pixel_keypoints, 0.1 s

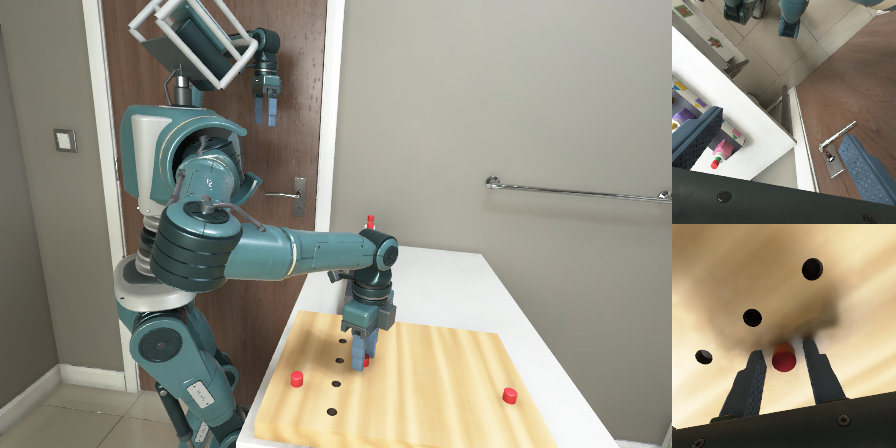R 51 241 688, -7 95 29, 52 -22 83, 36. L -205 -299 1091, -7 95 29, -47 -29 84, 110. Base. Camera 479, 7 -95 -29

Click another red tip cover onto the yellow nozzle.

R533608500522701516530689484 B500500500
